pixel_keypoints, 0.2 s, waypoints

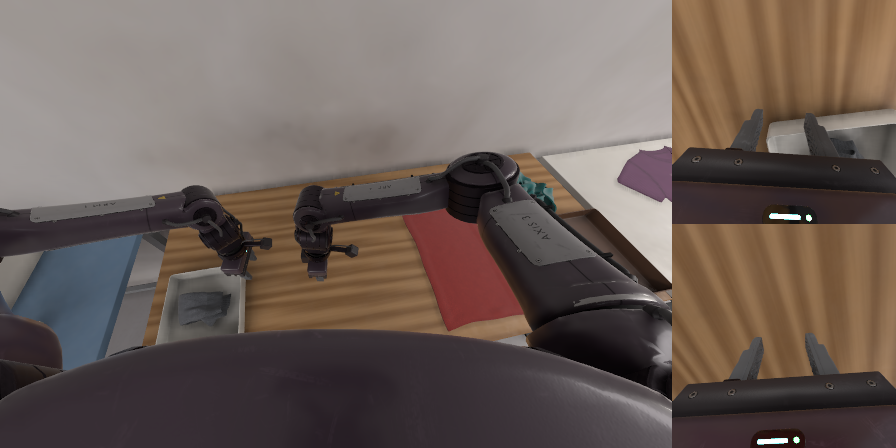R -45 134 674, 0 53 85, -3 85 -53, 51. L -259 130 676, 0 54 84, -3 84 -54, 50. Base. Head 0 57. Camera 715, 0 -54 -84

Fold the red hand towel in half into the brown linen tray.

R481539500485549500483582499 L399536500 B512369523
